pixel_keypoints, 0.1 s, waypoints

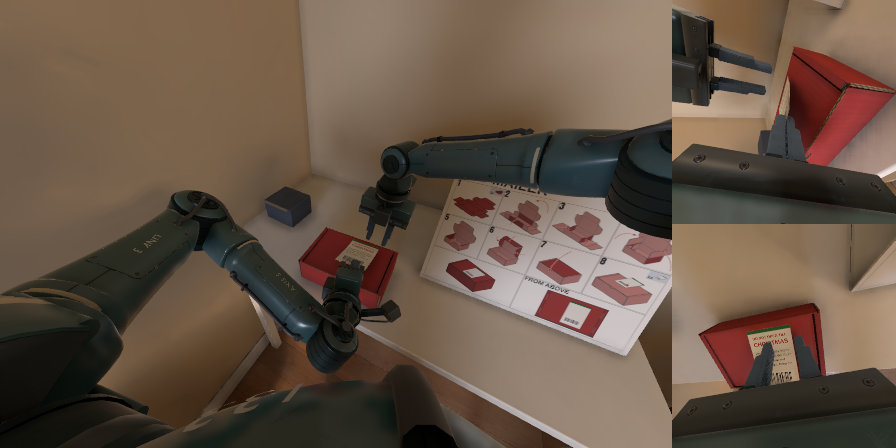R 103 33 559, -9 73 68, 88 38 -28, 30. L 43 98 516, 24 -37 90, -12 91 40, 1. Base. Camera 511, 0 -76 -65

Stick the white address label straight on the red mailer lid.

R531464556518517545535525540 L506624513516576513517562508 B500499500
